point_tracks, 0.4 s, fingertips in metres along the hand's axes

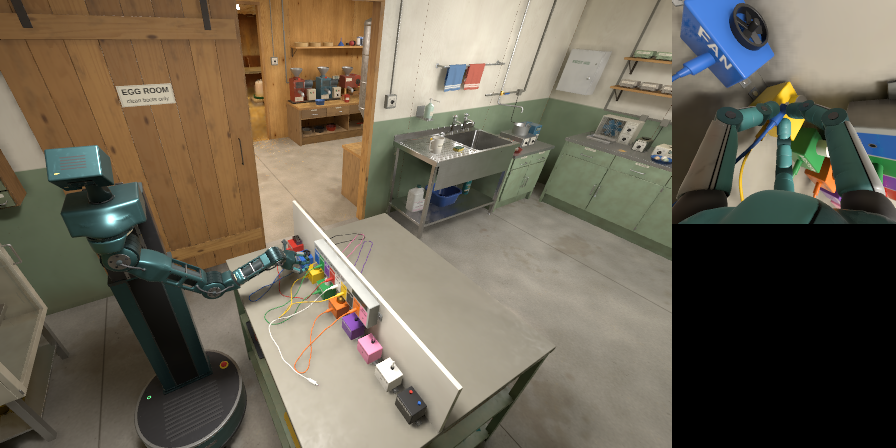R -146 194 1489, 70 27 67, 69 2 -73, 11, tips 0 -15 152, 10 6 150, -13 7 152. Base. Camera 1943, 3 -83 -56
0: (284.9, 258.4, 1.409)
1: (302.9, 262.7, 1.501)
2: (306.9, 263.5, 1.478)
3 thumb: (0.000, -0.015, 0.152)
4 index: (0.010, 0.006, 0.150)
5 middle: (-0.013, 0.007, 0.152)
base: (0.000, 0.000, 0.000)

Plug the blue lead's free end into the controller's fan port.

0: (285.1, 259.6, 1.414)
1: (303.3, 263.9, 1.504)
2: (306.7, 264.6, 1.484)
3 thumb: (0.000, -0.012, 0.151)
5 middle: (-0.011, 0.005, 0.151)
